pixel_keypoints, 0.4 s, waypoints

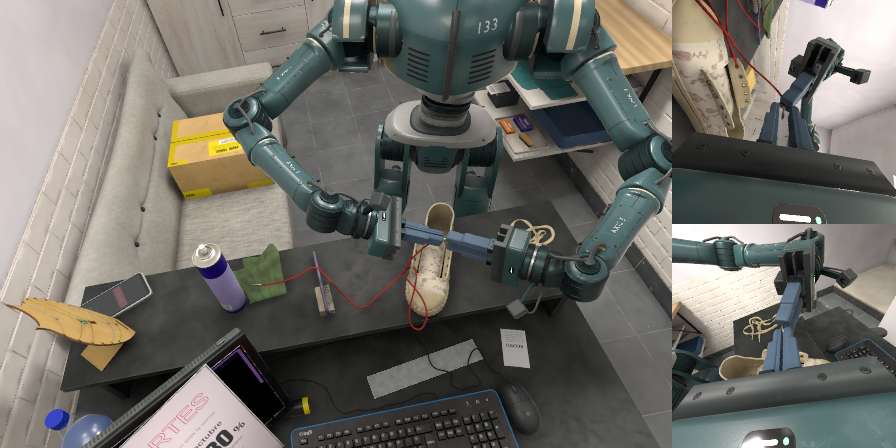R 182 25 763, 97 23 11, -11 79 -60, 1. L 214 32 756, -85 -25 47, -22 -62 -75, 14. Base. Camera 785, -9 -61 -79

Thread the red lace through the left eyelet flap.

R535497499596511503597529498 L698554495627518501626533494
